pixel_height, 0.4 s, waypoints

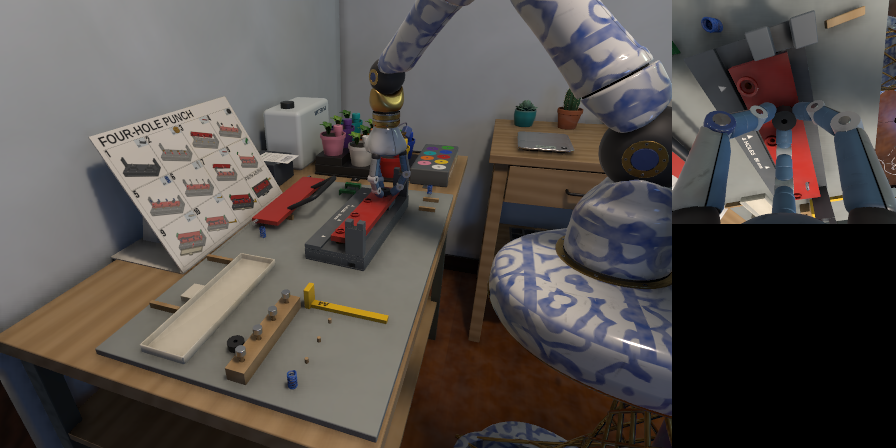R 104 369 904, 1 100 -1, 36 -1 -93, 20, tips 0 -18 147, 16 10 147, -16 9 147. Base. Camera 453, -1 45 89, 100 3 0

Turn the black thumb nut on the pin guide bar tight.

R384188084501554499484t500509496i487492494m510493494 B500500500
